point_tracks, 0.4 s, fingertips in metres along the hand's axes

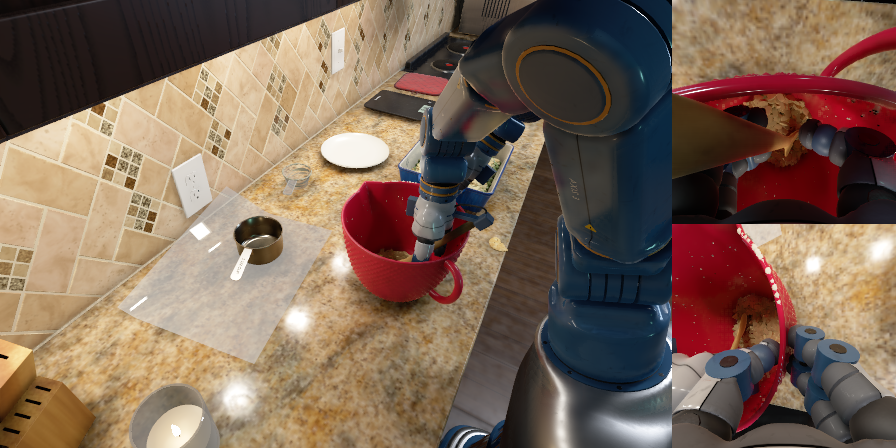R 191 -55 725, -52 69 51, 54 -20 82, 1, tips 0 -13 116, 15 11 120, -15 12 120. L 161 51 670, 0 84 54, -44 48 -76, 23, tips 0 24 108, 15 -22 109, -16 -22 109. Camera 1491, 1 -75 -66
0: (481.2, 143.6, 0.663)
1: (434.2, 194.6, 0.716)
2: (437.8, 193.0, 0.733)
3 thumb: (0.000, -0.013, 0.116)
4 index: (0.015, 0.011, 0.120)
5 middle: (-0.015, 0.012, 0.120)
10: (437.0, 191.4, 0.605)
11: (423.7, 259.0, 0.654)
12: (430.0, 245.7, 0.686)
13 thumb: (0.000, 0.024, 0.108)
14 index: (0.015, -0.022, 0.109)
15 middle: (-0.016, -0.022, 0.109)

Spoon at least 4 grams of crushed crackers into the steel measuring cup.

0: (481.3, 143.5, 0.664)
1: (434.4, 194.5, 0.717)
2: (437.8, 193.0, 0.733)
3 thumb: (0.000, -0.006, 0.113)
4 index: (0.015, 0.009, 0.119)
5 middle: (-0.015, 0.007, 0.118)
10: (428.4, 189.4, 0.607)
11: (425.0, 257.8, 0.653)
12: (430.2, 243.4, 0.686)
